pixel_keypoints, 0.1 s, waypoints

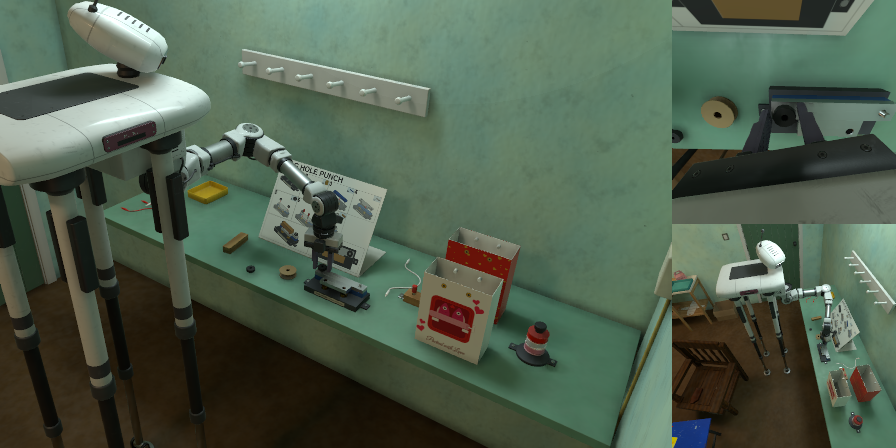R -43 133 1793, -5 87 50, 95 19 -25, 36. Base. Camera 1834, 4 -87 -50

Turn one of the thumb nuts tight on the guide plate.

R487513500476561496494562505 B500500500
